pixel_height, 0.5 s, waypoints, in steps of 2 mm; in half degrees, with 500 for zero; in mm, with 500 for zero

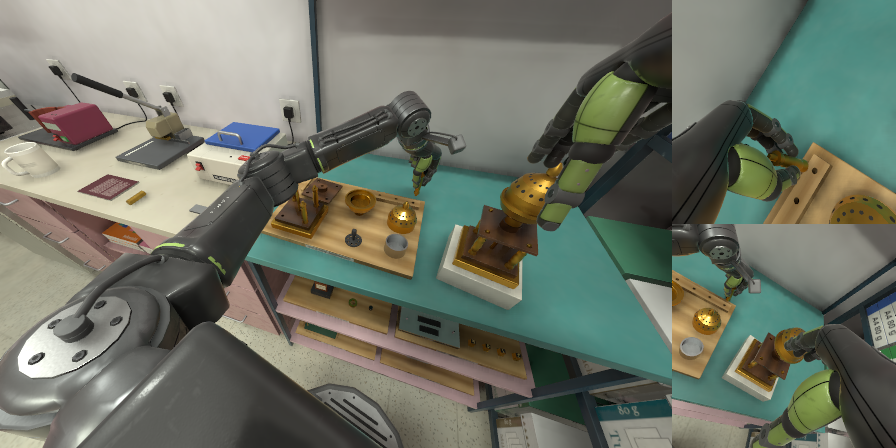R 210 131 185, 0 100 0, 50 0 87, 96, tips 15 -12 123, 21 106 124, 4 106 125, -13 107 122, -28 104 102. L 227 361 505, 0 100 1, -76 0 -65, 7, tips 16 -35 124, 24 -57 125, 6 -56 125, -10 -40 59, -21 -40 53. Camera 1327, 0 72 69, 100 0 0

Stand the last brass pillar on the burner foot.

R548180598500500500500 L418145536501492500493t501485494i498508497m500508496r499498498l500499499
